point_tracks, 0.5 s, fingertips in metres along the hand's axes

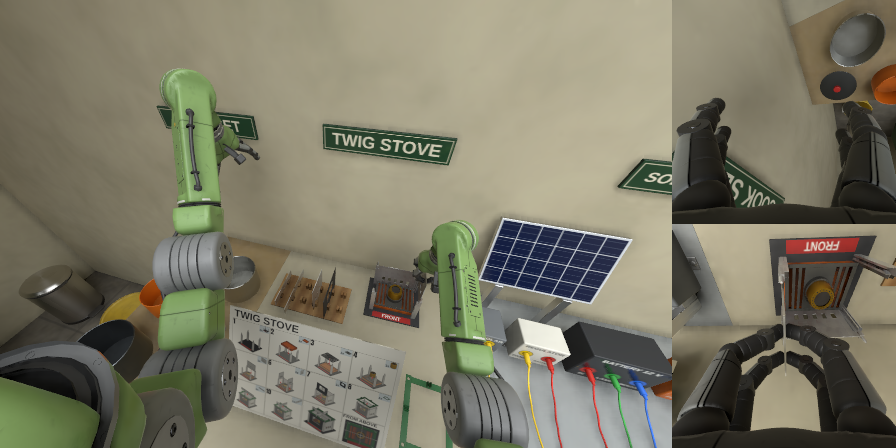R 280 158 760, 6 50 87, -97 -18 17, 0, tips 18 -5 146, 18 6 146, -18 7 146, -18 -5 146. L -290 -153 682, -8 34 94, -62 72 -31, 126, tips 18 74 147, 18 -74 147, -18 -74 147, -18 74 147. Base. Camera 813, 0 -74 -67
0: (436.3, 259.7, 0.656)
1: (428.2, 274.5, 0.758)
2: (421.6, 273.1, 0.762)
3 thumb: (0.018, -0.005, 0.146)
4 index: (0.018, 0.006, 0.146)
5 middle: (-0.018, 0.007, 0.146)
6 ring: (-0.018, -0.005, 0.146)
10: (215.0, 140.4, 0.570)
11: (211.1, 186.0, 0.660)
12: (250.5, 152.0, 0.705)
13 thumb: (0.018, 0.074, 0.147)
14 index: (0.018, -0.074, 0.147)
15 middle: (-0.018, -0.074, 0.147)
16 ring: (-0.018, 0.074, 0.147)
base: (0.000, 0.000, 0.000)

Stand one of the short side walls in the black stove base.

0: (430.8, 272.6, 0.694)
1: (423.7, 285.0, 0.796)
2: (417.5, 283.6, 0.800)
3 thumb: (0.018, 0.020, 0.130)
4 index: (0.018, -0.029, 0.121)
5 middle: (-0.018, -0.028, 0.122)
6 ring: (-0.018, 0.030, 0.121)
10: (215.1, 140.4, 0.570)
11: (211.1, 186.0, 0.660)
12: (250.6, 152.0, 0.705)
